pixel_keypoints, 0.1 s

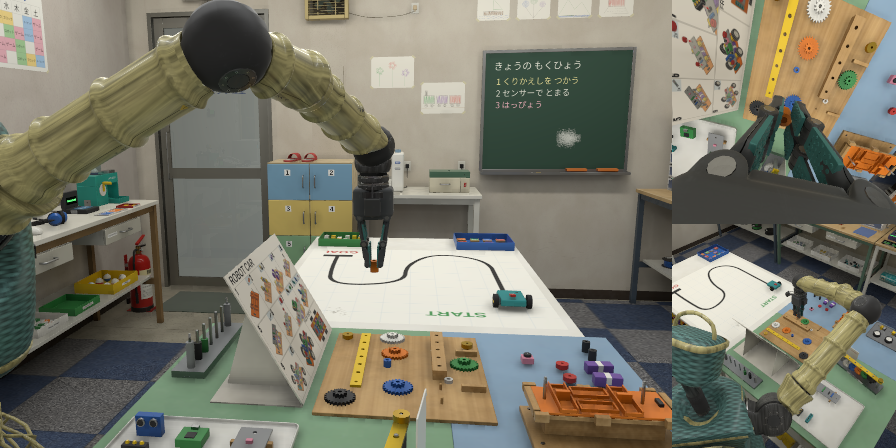R 80 69 1220, 2 98 18, 99 0 -12, 13. Base. Camera 1309, -1 -98 -18

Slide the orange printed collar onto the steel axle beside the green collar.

R510440515506523513516524515 B500500500
